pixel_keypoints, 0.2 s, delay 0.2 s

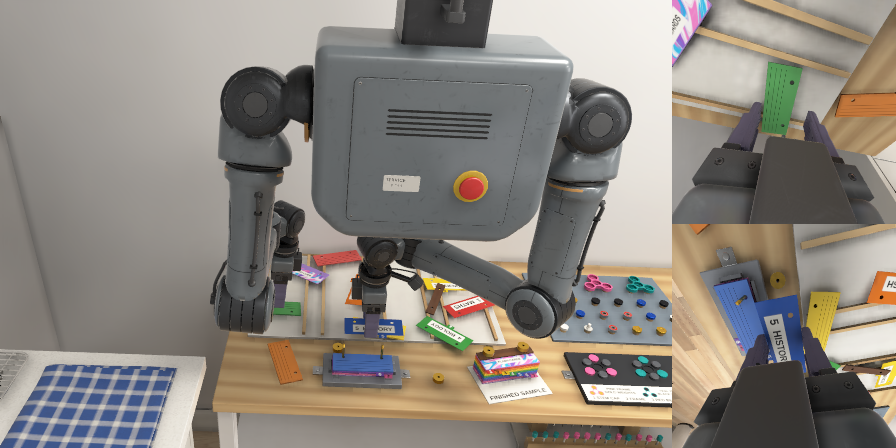R 76 219 1297, -4 84 54, 0 -54 84, 49. L -139 168 1415, -13 86 49, 8 50 -86, 62. Base. Camera 1692, 5 -86 -51

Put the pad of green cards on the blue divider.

R528604466525686466523657464 L444538504440615504439584504
